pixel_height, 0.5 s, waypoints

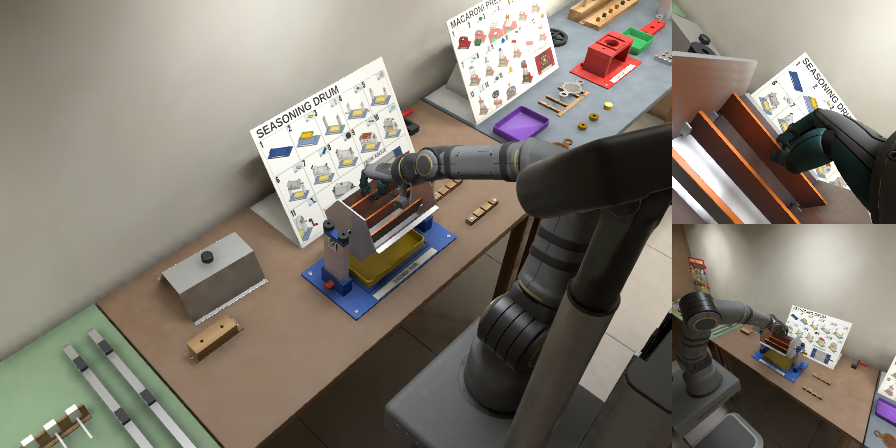R 67 949 998, -15 98 15, -76 -21 62, 0, tips 14 34 103, 19 45 105, 5 43 105. Base. Camera 1116, -1 72 69, 100 1 0

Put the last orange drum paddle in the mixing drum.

R369199153500500500500t503526486i497484491m499487491 B500500500
